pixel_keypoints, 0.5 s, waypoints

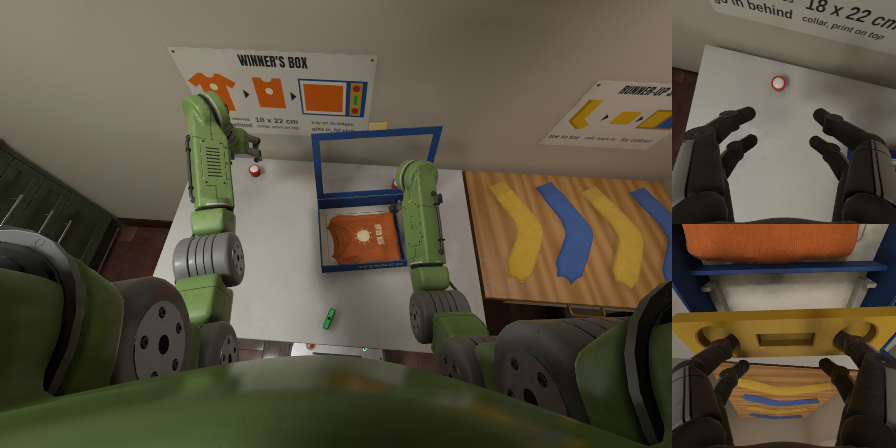R 280 -12 853, 36 38 85, -8 -89 44, 102, tips 18 -56 146, 18 62 146, -18 51 147, -18 -51 147. L -279 -205 815, -5 8 100, 99 -12 6, 64, tips 18 40 147, 18 -40 146, -18 -40 147, -18 40 147. Base. Camera 867, 0 -44 -90

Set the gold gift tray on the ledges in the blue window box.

R584465508592515511584469503t500507500i500490502m500497500r500503500 L392373500421394500390398500t500499500i500500500m500500500r500500500 B500500500
